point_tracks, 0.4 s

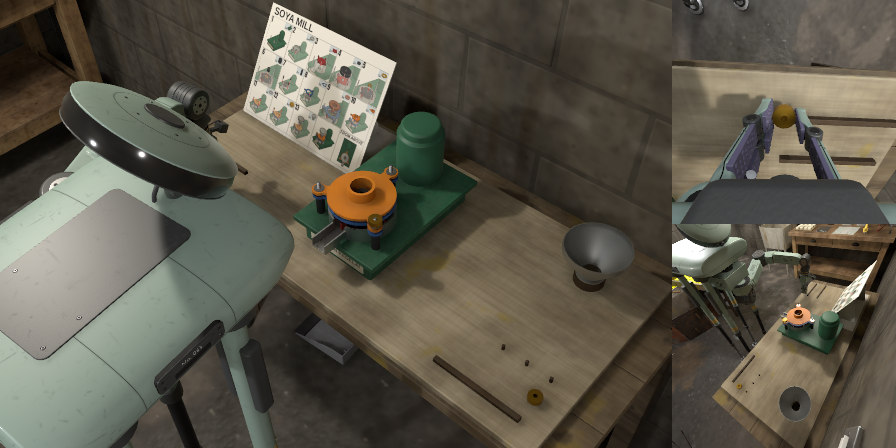R -306 -98 1805, 5 69 72, -75 -46 48, 27. Base. Camera 1285, -5 -69 -72
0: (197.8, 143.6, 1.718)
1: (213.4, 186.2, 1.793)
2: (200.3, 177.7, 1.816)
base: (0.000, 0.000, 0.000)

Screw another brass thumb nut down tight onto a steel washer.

0: (219.6, 134.1, 1.662)
1: (231.9, 174.9, 1.746)
2: (223.8, 173.7, 1.750)
